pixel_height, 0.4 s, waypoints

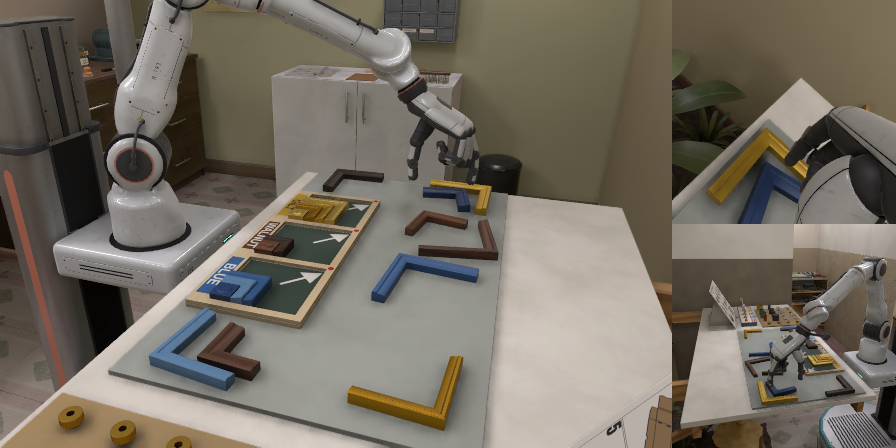R 242 407 1143, -2 100 1, 99 2 -16, 72, tips 21 2 177, 21 130 178, 9 62 105, -14 57 93, -30 55 84. Base. Camera 472, 0 42 91, 100 0 0

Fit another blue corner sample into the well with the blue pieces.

R445174061499505498499i500500500m500500500l501500500
